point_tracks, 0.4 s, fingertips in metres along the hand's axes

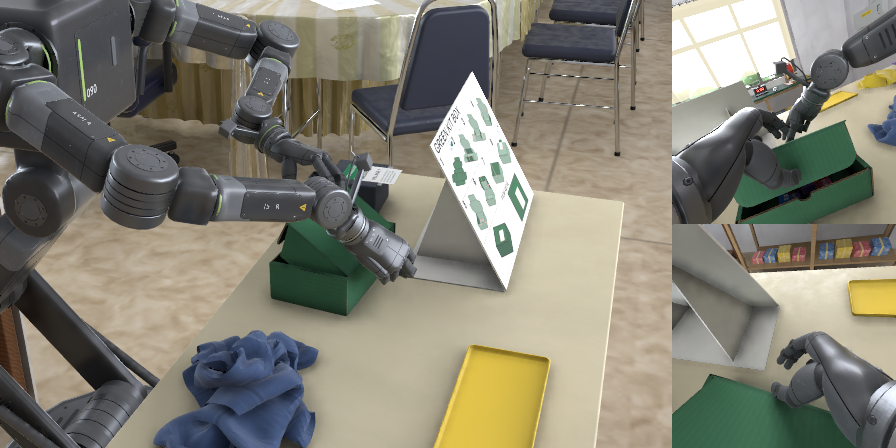R 93 65 1648, 7 35 94, 88 42 -22, 29, tips 15 26 124, 24 70 125, 6 70 125, -10 40 66, -22 39 60. L -36 -33 1667, 25 96 -9, -81 26 53, 60, tips 15 -9 124, 24 -84 126, 6 -84 125, -10 -40 65, -21 -39 60. Base. Camera 869, 0 -89 -46
0: (386.5, 237.0, 1.536)
1: (375.1, 253.8, 1.653)
2: (399.9, 265.7, 1.643)
3 thumb: (0.015, 0.026, 0.124)
4 index: (0.024, 0.070, 0.125)
5 middle: (0.006, 0.070, 0.125)
6 ring: (-0.010, 0.040, 0.066)
7 little: (-0.022, 0.039, 0.060)
10: (298.4, 139.9, 1.678)
11: (297.3, 210.2, 1.688)
12: (333.1, 198.2, 1.646)
13 thumb: (0.015, -0.009, 0.124)
14 index: (0.024, -0.084, 0.126)
15 middle: (0.006, -0.084, 0.125)
16 ring: (-0.010, -0.040, 0.065)
17 little: (-0.021, -0.039, 0.060)
base: (0.000, 0.000, 0.000)

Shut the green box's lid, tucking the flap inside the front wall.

0: (386.5, 237.3, 1.537)
1: (374.1, 253.6, 1.655)
2: (400.7, 266.4, 1.644)
3 thumb: (0.015, 0.022, 0.124)
4 index: (0.024, 0.069, 0.125)
5 middle: (0.006, 0.069, 0.125)
6 ring: (-0.010, 0.040, 0.065)
7 little: (-0.021, 0.039, 0.060)
10: (298.7, 153.8, 1.690)
11: (298.1, 223.4, 1.699)
12: (332.7, 212.0, 1.659)
13 thumb: (0.014, -0.011, 0.124)
16 ring: (-0.010, -0.040, 0.066)
17 little: (-0.021, -0.039, 0.059)
